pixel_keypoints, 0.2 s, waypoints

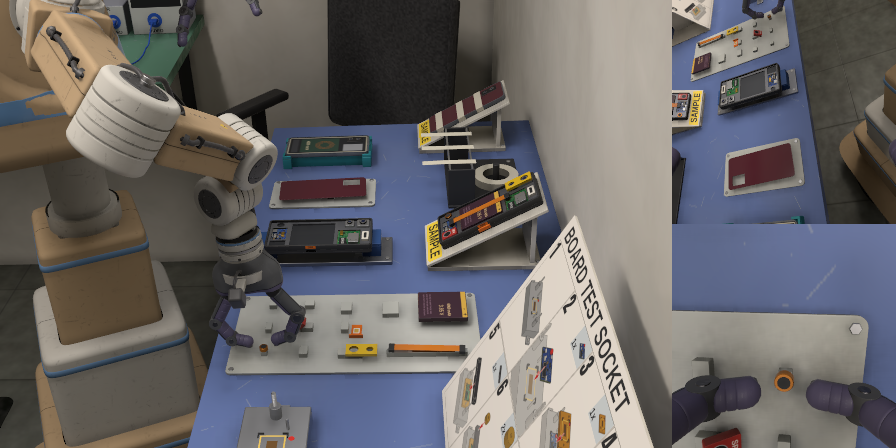R -101 169 1256, 15 89 44, -98 9 16, 25, tips 0 -21 130, 0 20 130. L -204 -349 1581, 21 94 -29, -91 29 30, 126, tips 0 75 146, 0 -74 147. Base. Camera 800, -6 -86 -51

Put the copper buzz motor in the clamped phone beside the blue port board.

R416567499439677502415678499t500506500i500495500 L371126500347223500419178500 B500499501
